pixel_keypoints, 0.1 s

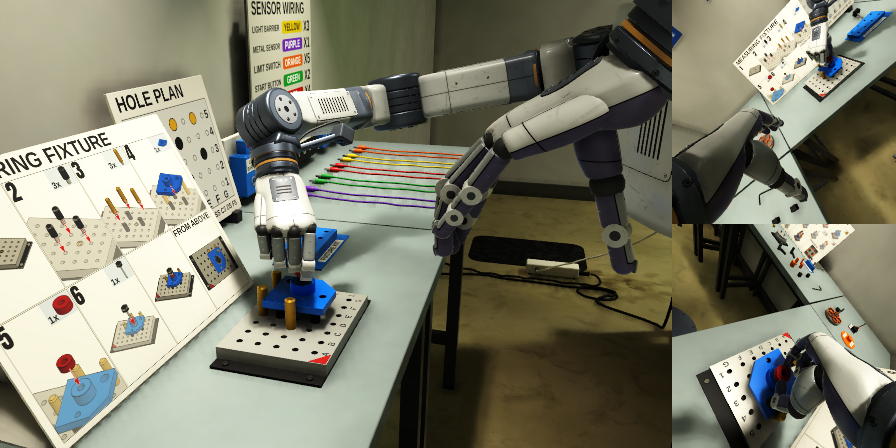R -47 71 835, 4 94 35, 22 33 -92, 12, tips 17 27 106, 18 63 108, 6 44 67, -10 42 60, -21 41 54. L 144 15 447, 0 94 33, 91 14 -40, 96, tips 15 12 123, 21 -106 124, 4 -106 125, -13 -107 122, -28 -104 102. Base. Camera 415, -1 -94 -33

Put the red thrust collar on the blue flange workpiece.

R459450502462571498466583502t500501499i501496499m500500500r500500500l500500500
